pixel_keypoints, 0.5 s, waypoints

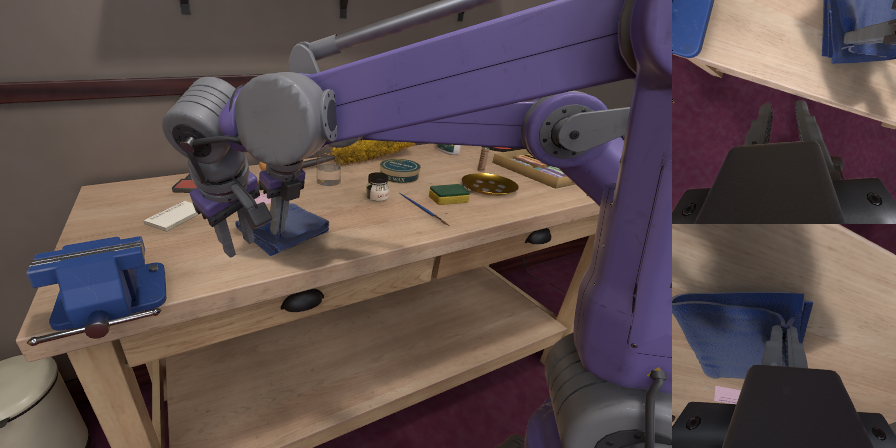R -123 7 776, -17 77 62, -77 29 -57, 3. L -156 30 586, -7 59 80, 68 -56 47, 26. Camera 1307, 1 -88 -47

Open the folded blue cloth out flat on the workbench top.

R470395522464472505456473511 L406447583423510564401531563
